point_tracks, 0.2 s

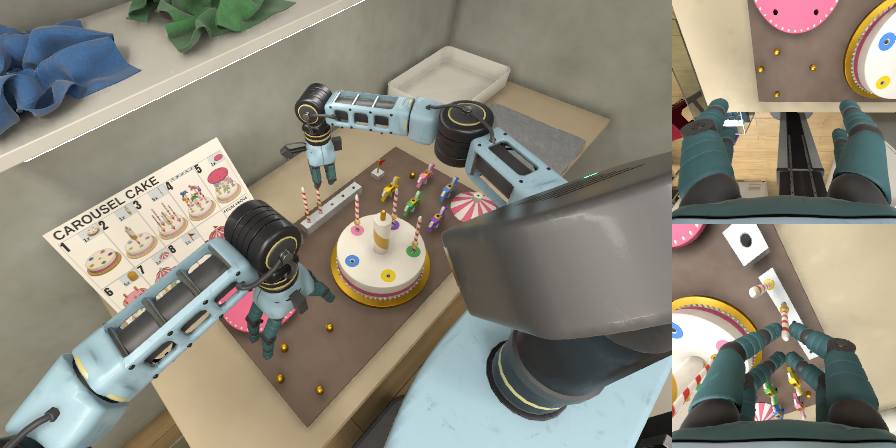R -33 -114 915, 5 61 79, -25 -76 61, 5, tips 18 -9 132, 19 13 132, -19 9 131, -19 -6 131. L -71 150 580, 6 62 79, 72 -57 40, 112, tips 19 66 131, 19 -66 131, -19 -66 131, -19 66 131. Base. Camera 1664, -6 -61 -79
0: (317.9, 142.1, 0.821)
1: (323.2, 182.3, 0.908)
2: (321.0, 175.7, 0.923)
3: (0.018, -0.009, 0.132)
4: (0.019, 0.013, 0.132)
5: (-0.019, 0.009, 0.131)
6: (-0.019, -0.006, 0.131)
10: (278.2, 278.7, 0.486)
11: (321.1, 288.7, 0.607)
12: (259.5, 343.0, 0.554)
13: (0.019, 0.066, 0.131)
14: (0.019, -0.066, 0.131)
15: (-0.019, -0.066, 0.131)
16: (-0.019, 0.066, 0.131)
base: (0.000, 0.000, 0.000)

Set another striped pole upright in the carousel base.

0: (317.0, 135.1, 0.805)
1: (322.5, 176.4, 0.892)
2: (320.4, 170.3, 0.906)
3: (0.018, -0.007, 0.131)
4: (0.019, 0.010, 0.131)
5: (-0.019, 0.006, 0.131)
6: (-0.019, -0.004, 0.131)
10: (278.3, 278.5, 0.486)
11: (321.1, 288.6, 0.607)
12: (259.5, 342.8, 0.555)
